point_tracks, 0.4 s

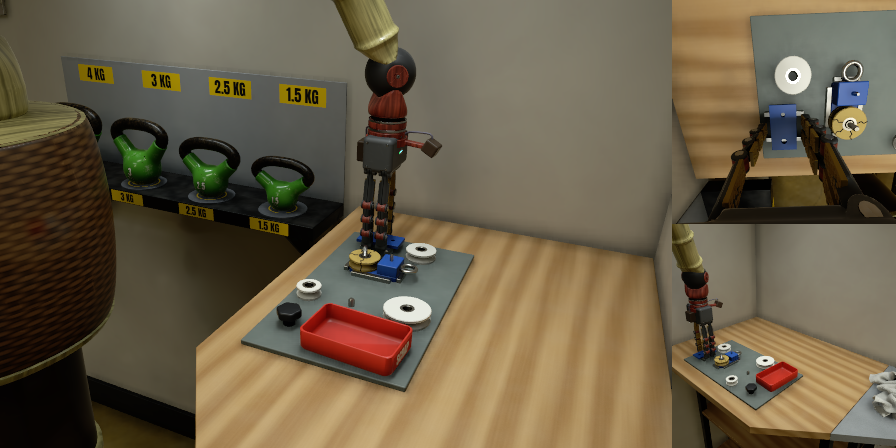R 80 12 1035, -3 92 39, -40 35 -85, 55. Base. Camera 1303, 2 -92 -39
0: (383.8, 165.6, 0.988)
1: (386.7, 222.6, 1.067)
2: (372.7, 237.6, 1.003)
base: (0.000, 0.000, 0.000)

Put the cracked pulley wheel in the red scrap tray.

0: (383.4, 155.1, 0.981)
1: (388.3, 212.6, 1.063)
2: (371.8, 229.0, 0.991)
